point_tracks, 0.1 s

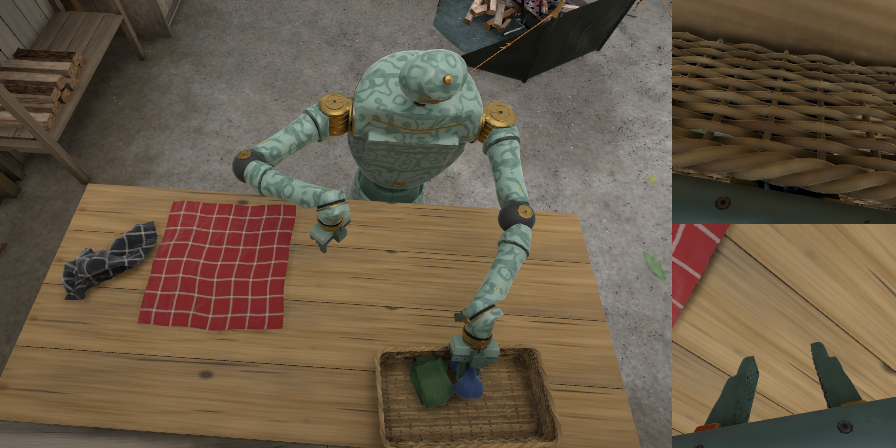R -16 52 1098, -2 48 88, 68 -63 36, 50. L 343 405 1006, -5 91 41, 100 7 -1, 23. Base. Camera 1900, 1 -48 -88
0: (329.8, 220.7, 0.992)
1: (321.0, 249.0, 1.085)
2: (337.7, 233.2, 1.110)
10: (474.1, 340.7, 0.957)
11: (473.1, 377.1, 1.006)
12: (456.7, 375.9, 1.007)
base: (0.000, 0.000, 0.000)

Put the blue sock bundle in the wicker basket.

0: (329.8, 220.8, 0.992)
1: (321.0, 249.0, 1.085)
2: (337.7, 233.2, 1.110)
10: (473.4, 341.1, 0.961)
11: (472.2, 377.1, 1.010)
12: (456.3, 376.0, 1.011)
